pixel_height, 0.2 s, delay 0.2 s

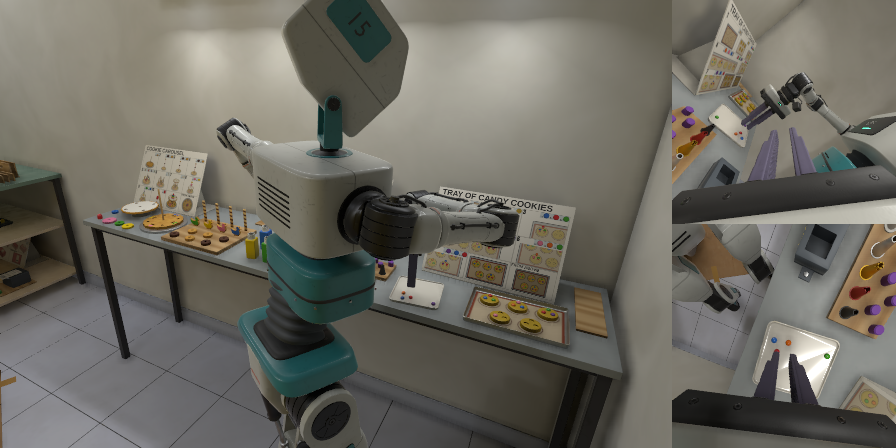R 238 631 1093, 1 100 -1, 21 1 98, 18. L 21 487 1201, 79 1 -61, -28 -89 -37, 21. Base. Camera 688, 0 38 93, 100 -1 0

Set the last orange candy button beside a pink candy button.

R403282042501501501500 L340223200500500500500 B500500500
